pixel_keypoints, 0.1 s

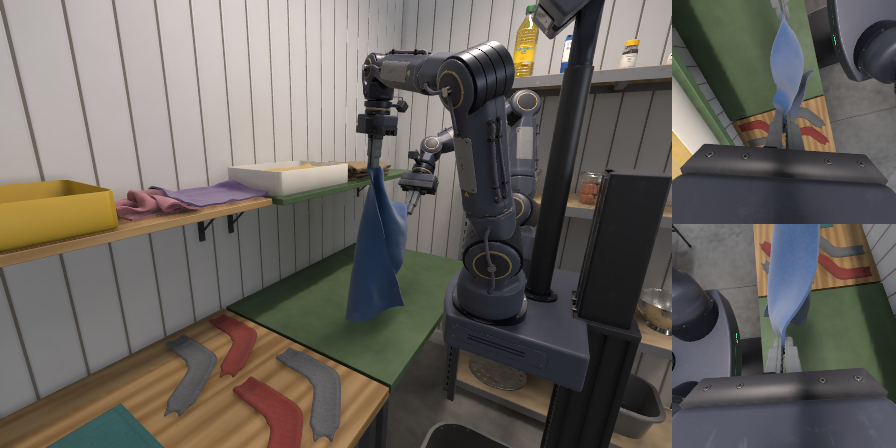R 225 -44 993, -38 89 -24, -79 -18 58, 3. L 99 -161 845, -4 94 33, 51 30 -80, 5. Base. Camera 585, 1 -96 -27

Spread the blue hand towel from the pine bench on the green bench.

R583413505574465520571465514 L542339502540411506535410497 B500500500
